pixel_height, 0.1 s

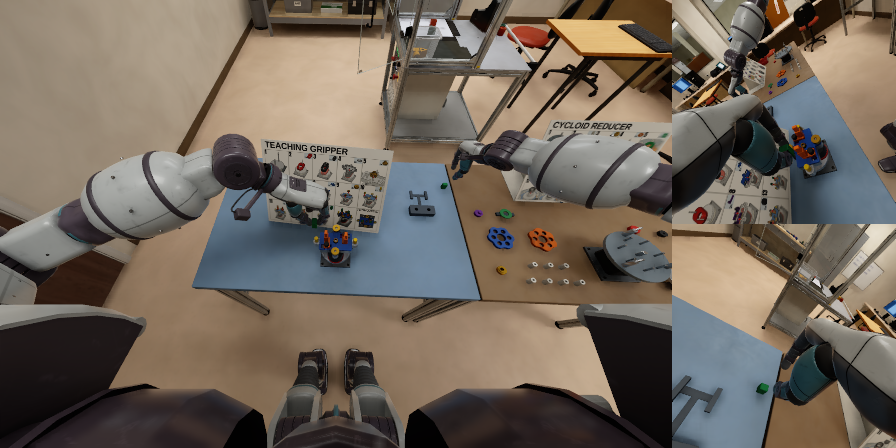R 461 646 606, 0 100 6, 13 -6 99, 14, tips 21 34 154, 23 82 154, 8 54 93. L -61 529 314, 6 100 1, -99 6 -14, 0, tips 21 -45 153, 24 -73 154, 9 -55 79. Base. Head 0 60. Camera 748, 0 87 50, 100 0 0

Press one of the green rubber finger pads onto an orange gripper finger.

R455170102500500500499t500500500i500501500m500500500 L323222210499507500500t502478492i503521492m500500500 B500500500
